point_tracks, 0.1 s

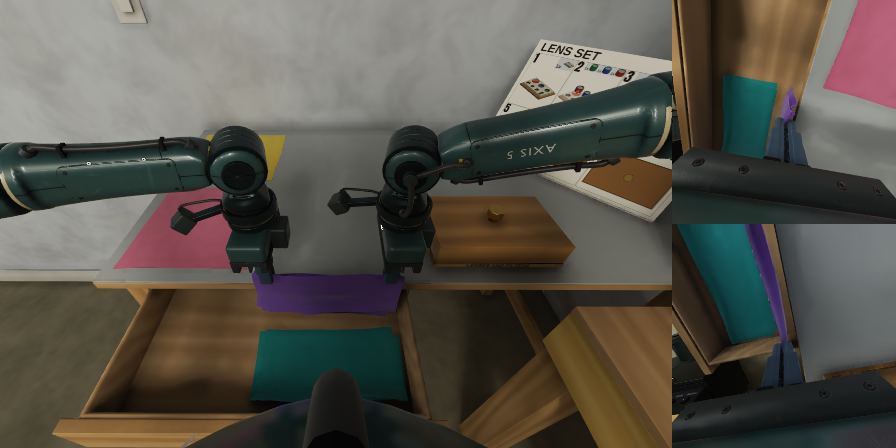R 88 81 474, 1 73 68, 0 -68 73, 2. L -112 81 475, 0 74 68, 0 -68 74, 3. Base. Head 0 43. Camera 1286, 0 -73 -68
0: (400.0, 217.5, 0.392)
1: (390.4, 278.8, 0.465)
2: (388.5, 267.7, 0.482)
10: (251.9, 217.6, 0.394)
11: (267.0, 267.5, 0.483)
12: (264.5, 278.8, 0.467)
base: (0.000, 0.000, 0.000)
head: (0.000, 0.751)

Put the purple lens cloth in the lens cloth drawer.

0: (399.1, 224.9, 0.399)
1: (389.7, 284.9, 0.471)
2: (387.7, 272.7, 0.489)
10: (253.2, 225.6, 0.400)
11: (267.8, 273.8, 0.489)
12: (265.5, 284.5, 0.473)
